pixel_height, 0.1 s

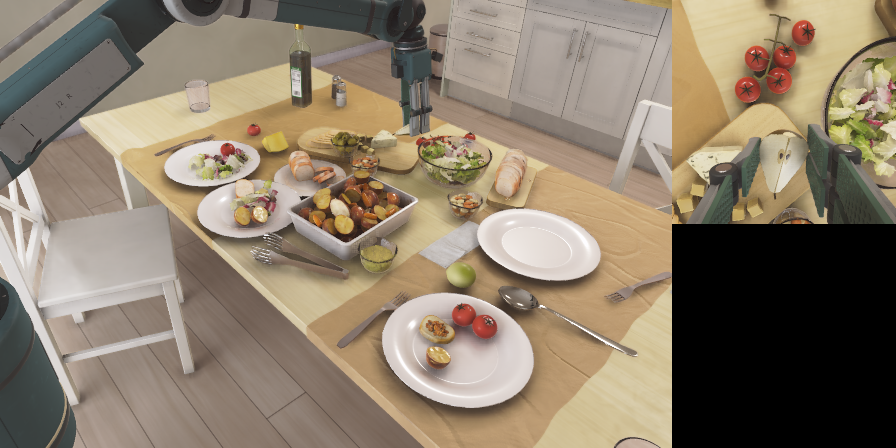R 222 642 1403, 11 99 -8, 41 -12 -90, 53. Camera 756, 0 58 82, 100 0 0

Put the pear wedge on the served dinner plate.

R403117138499501501499
